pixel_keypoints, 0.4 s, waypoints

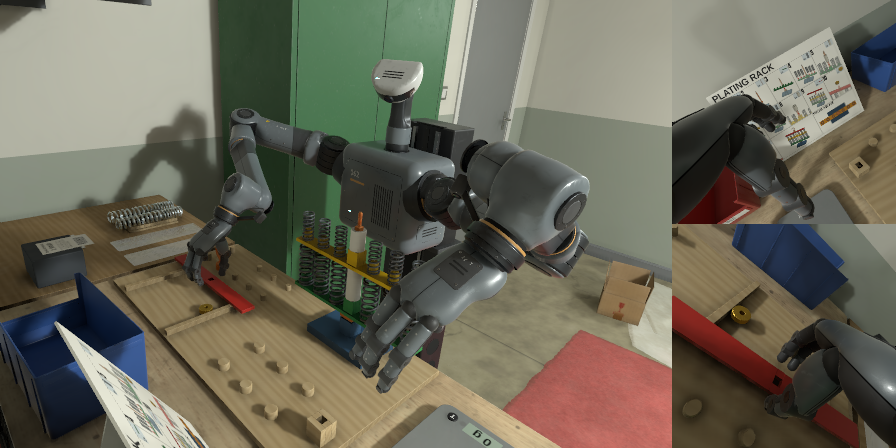R -309 124 1081, -6 92 39, -72 23 -65, 46, tips 17 15 124, 26 78 125, 6 77 125, -13 40 67. L 79 135 514, -22 81 55, 80 -18 58, 96, tips 17 13 122, 29 -106 123, 6 -107 125, -18 -107 121. Camera 1486, 6 -92 -38

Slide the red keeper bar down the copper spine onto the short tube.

R372513503384575499365584508t500506500i500492500m500490500r500500500 L601555500
